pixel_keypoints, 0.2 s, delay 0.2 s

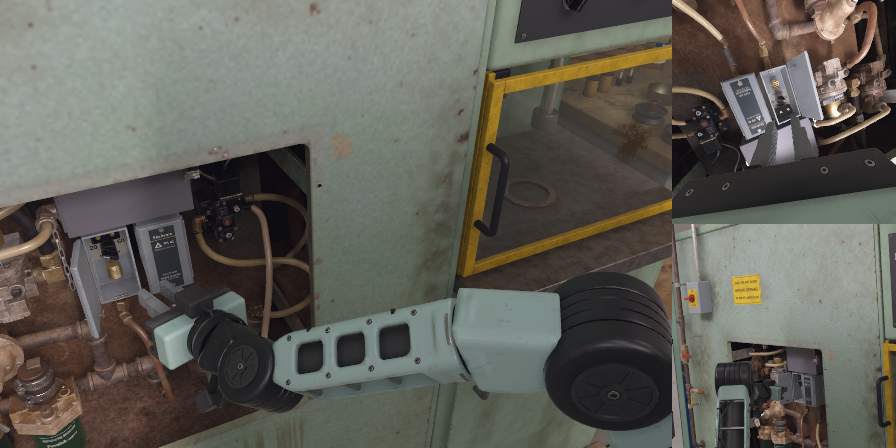R -234 92 794, -70 -31 64, -71 33 -62, 20. Camera 1593, 0 -82 -58

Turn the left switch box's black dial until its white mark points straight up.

R310709461297609469266625478
